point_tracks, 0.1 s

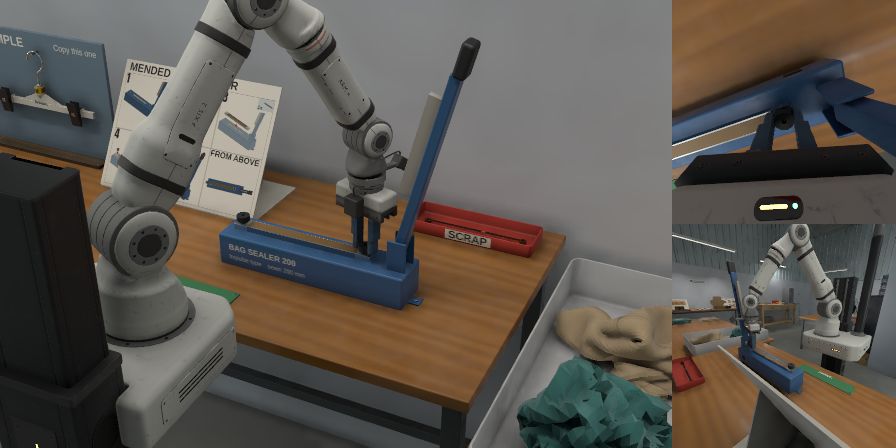R 55 38 1768, 0 87 49, 73 33 -59, 25. Base. Camera 1803, -1 -87 -49
0: (365.5, 186.0, 1.710)
1: (355.4, 238.9, 1.782)
2: (373.6, 247.2, 1.755)
base: (0.000, 0.000, 0.000)

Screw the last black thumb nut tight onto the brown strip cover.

0: (365.1, 186.4, 1.711)
1: (353.4, 238.6, 1.786)
2: (375.6, 248.5, 1.752)
